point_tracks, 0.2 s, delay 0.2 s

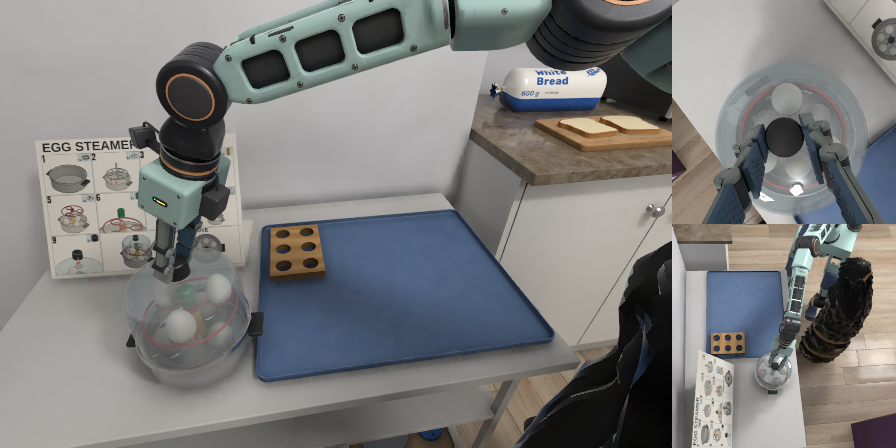R -241 53 523, -38 69 62, 28 -55 78, 34. Base. Camera 544, 0 -82 -57
0: (182.5, 200.4, 0.448)
1: (161.3, 270.5, 0.501)
2: (184.6, 247.7, 0.544)
base: (0.000, 0.000, 0.000)

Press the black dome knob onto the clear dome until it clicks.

0: (189.9, 218.1, 0.463)
1: (170.8, 282.1, 0.520)
2: (188.9, 263.2, 0.555)
